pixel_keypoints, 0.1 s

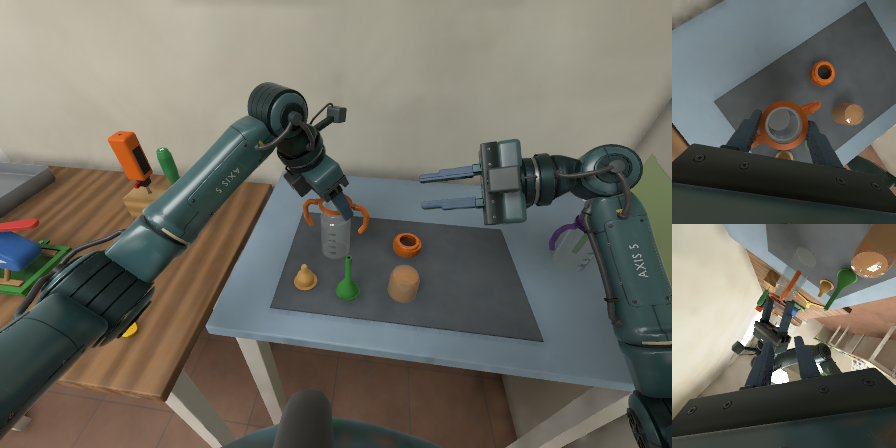R 140 -49 462, -93 7 37, 5 100 -6, 29. L -2 -38 561, 35 52 78, 57 54 -62, 61. Base. Camera 473, 0 -74 -67

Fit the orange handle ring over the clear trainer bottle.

R682436500 L470402503510485506487454499 B500500500
